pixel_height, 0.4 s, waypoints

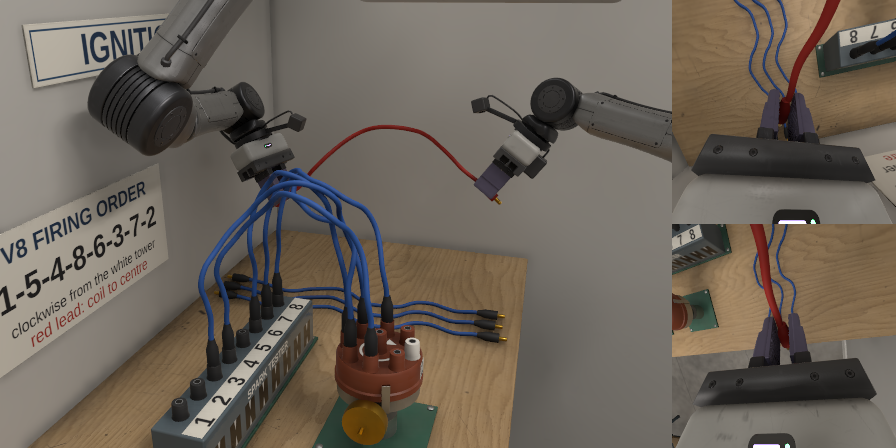R 258 321 1032, -58 81 9, 32 13 94, 14. L -98 351 1075, 45 84 -31, -63 5 -78, 15. Base. Camera 560, 0 35 94, 100 0 0

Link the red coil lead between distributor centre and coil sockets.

R479187261502484517486 L258212210482514490486 B500500500
